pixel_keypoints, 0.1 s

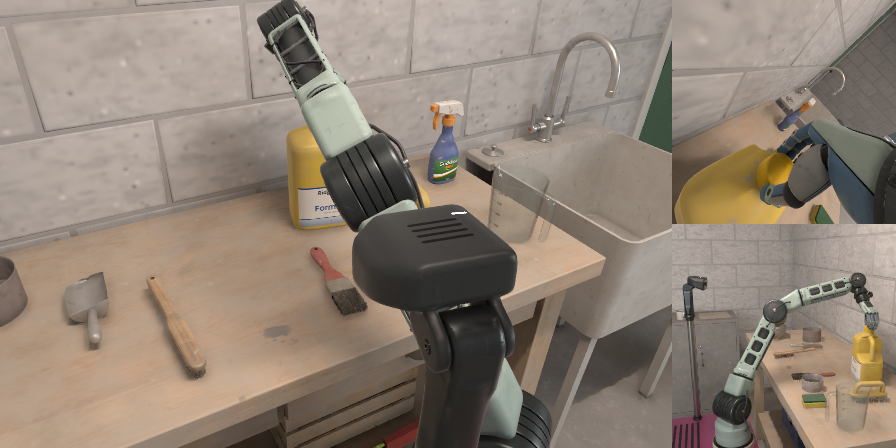R -24 -252 1152, -2 84 54, 78 -32 53, 40, tips 14 11 105, 18 63 105, 4 65 105, -10 59 102, -23 61 92. Camera 1560, 1 -84 -54

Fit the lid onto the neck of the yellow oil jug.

R489247504479333510498329497t499520496i499491499m500496499r501499500l500500500
